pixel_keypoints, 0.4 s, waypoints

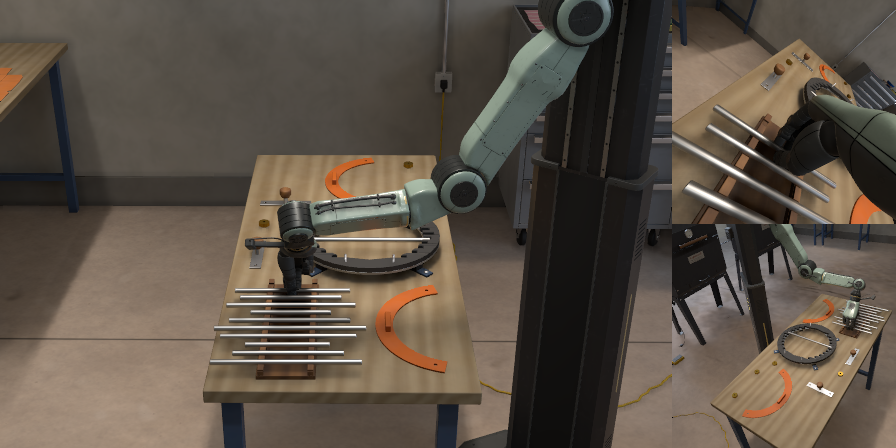R -100 146 2161, 0 89 45, 1 -45 89, 6, tips 19 44 148, 30 69 150, 8 69 150, -13 48 73. Base. Camera 1140, 0 -89 -45

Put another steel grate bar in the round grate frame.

R455506496456580497457574494t503524491i498488495m499487494r500501496 B500500500
